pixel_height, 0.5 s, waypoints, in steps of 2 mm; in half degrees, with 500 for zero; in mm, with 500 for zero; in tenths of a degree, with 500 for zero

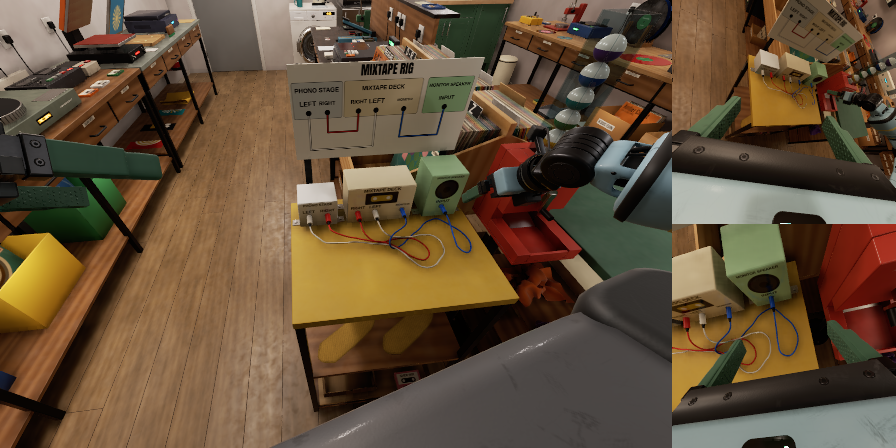R 355 402 498, -7 82 57, 99 0 12, 110. L -212 154 208, 41 56 72, 89 -42 -18, 110. Base. Camera 1403, 0 70 71, 100 0 0

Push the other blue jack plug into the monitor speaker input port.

done
